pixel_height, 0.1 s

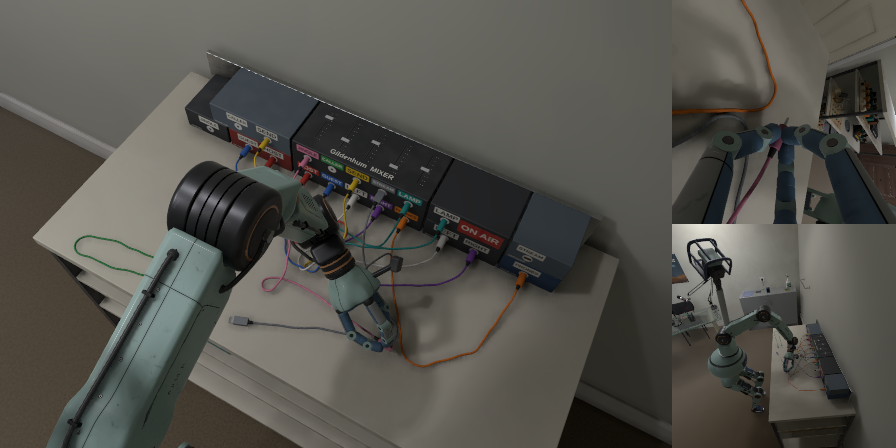R 101 995 356, 51 57 -64, -49 -42 -77, 4, tips 0 -12 146, 5 3 144, -10 8 147. Base. Camera 1046, 1 86 52, 100 -2 0

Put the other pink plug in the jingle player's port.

R381340059500495500496t500506497i497498498m507493495
